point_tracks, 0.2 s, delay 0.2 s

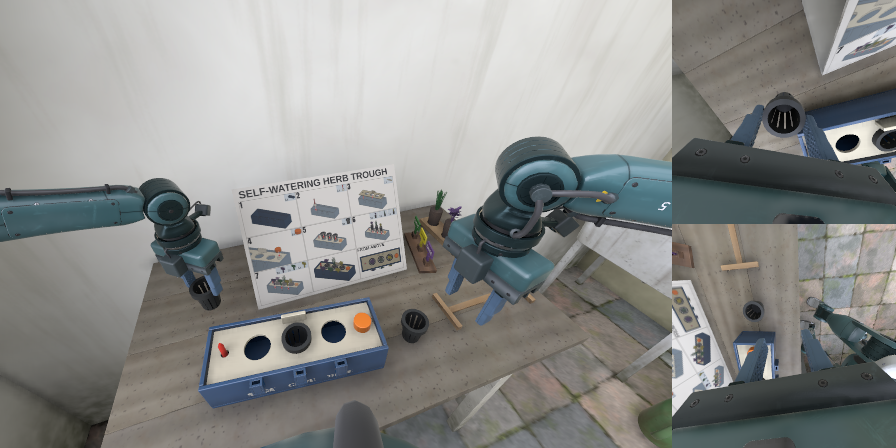R 198 114 394, 0 79 62, 45 55 -70, 48. L -277 127 550, -1 78 63, 95 20 -23, 55. Base. Head 4 38. Camera 577, 0 -79 -62
0: (498.3, 239.4, 0.320)
1: (450.3, 283.3, 0.417)
2: (486.9, 317.8, 0.370)
10: (182.3, 241.3, 0.475)
11: (217.7, 288.2, 0.541)
12: (187.6, 279.2, 0.558)
base: (0.000, 0.000, 0.000)
head: (0.063, 0.664)

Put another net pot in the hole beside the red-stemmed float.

0: (498.4, 239.4, 0.320)
1: (450.5, 283.3, 0.418)
2: (487.0, 317.8, 0.370)
10: (197.4, 243.3, 0.409)
11: (235.1, 296.5, 0.475)
12: (201.1, 286.2, 0.492)
